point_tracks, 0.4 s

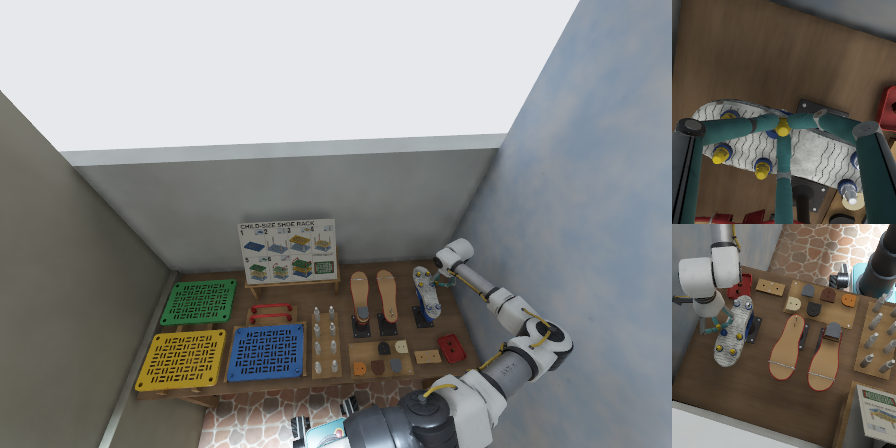R 471 272 1179, 5 59 80, -16 80 -58, 10, tips 0 -12 198, 9 5 199, -10 6 199. Base. Camera 2034, -1 -66 -75
0: (444.2, 270.2, 1.083)
1: (436.2, 278.7, 1.188)
2: (436.7, 284.7, 1.171)
3: (0.000, -0.012, 0.198)
4: (0.009, 0.005, 0.199)
5: (-0.010, 0.006, 0.199)
base: (0.000, 0.000, 0.000)

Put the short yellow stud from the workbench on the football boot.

0: (440.4, 267.3, 1.098)
1: (431.8, 278.9, 1.195)
2: (433.2, 282.7, 1.181)
3: (0.000, -0.007, 0.197)
4: (0.001, 0.000, 0.196)
5: (-0.002, 0.001, 0.196)
